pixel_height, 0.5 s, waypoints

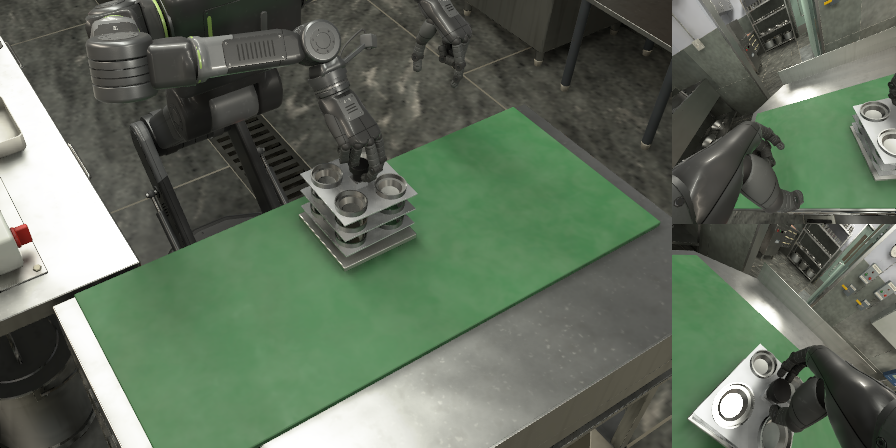R 46 905 1022, -1 100 0, 63 0 -78, 40, tips 13 19 124, 24 73 125, 6 73 125, -10 40 58, -22 41 52. L 193 856 1222, -13 98 -16, -79 0 61, 44, tips 15 -6 124, 15 -87 125, 6 -43 74, -10 -40 66, -21 -39 59. Base. Camera 1079, 1 72 70, 100 -1 0

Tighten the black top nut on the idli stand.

R358164174500415499477t501508500i499497500m501496500r500500508l501498507 L436072223500500500499t500500500i500500500m500500500r500500500l500500499 B500500500
